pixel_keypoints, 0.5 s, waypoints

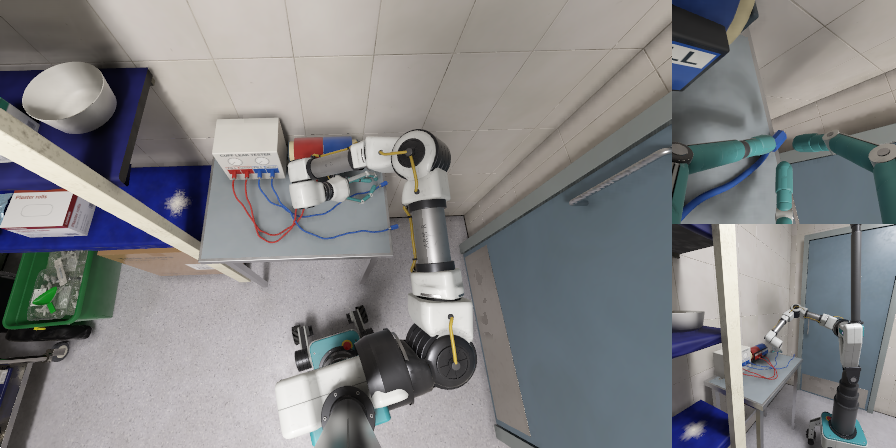R 128 -146 1007, 75 -22 62, 65 43 -63, 18, tips 0 -15 200, 14 8 200, -13 8 199. Base. Camera 943, 0 -36 -93

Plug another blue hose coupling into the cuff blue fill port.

R514446521535437519543442520t500500500i500500500m499500500 B500500500
